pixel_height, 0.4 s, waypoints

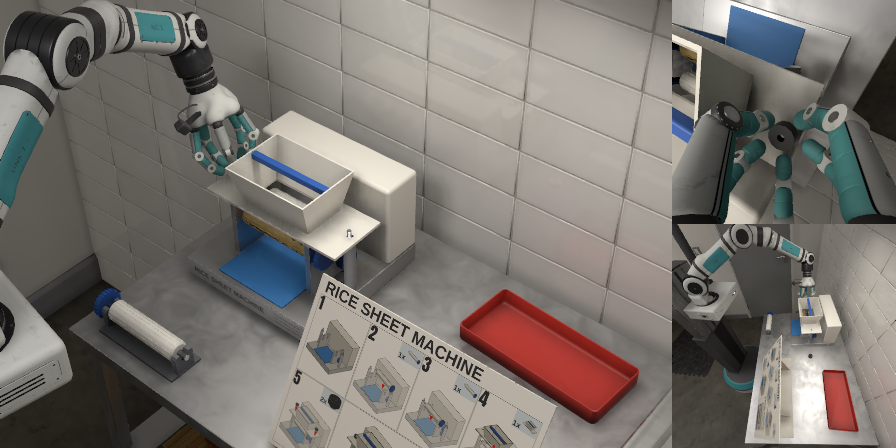R -222 1242 1652, 29 92 -25, -19 31 93, 40, tips 0 -28 146, 27 -8 147, 17 22 146, -17 23 147, -27 -9 147. Base. Camera 1438, -2 65 76, 100 3 0

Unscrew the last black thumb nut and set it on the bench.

R232160196528588475501i500499499m500500500r500500500l499499500 B500500500
